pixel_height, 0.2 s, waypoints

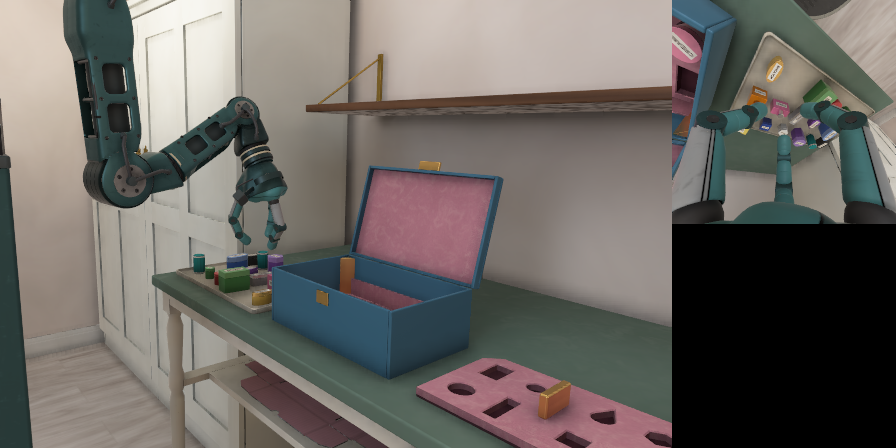R -146 208 1041, -3 96 26, -68 -21 70, 46, tips 0 -31 152, 27 15 152, -27 16 153. Base. Camera 349, 0 17 99, 100 -2 0

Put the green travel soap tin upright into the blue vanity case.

R233239122509503501499t500500500i500500500m500500500 B500500499
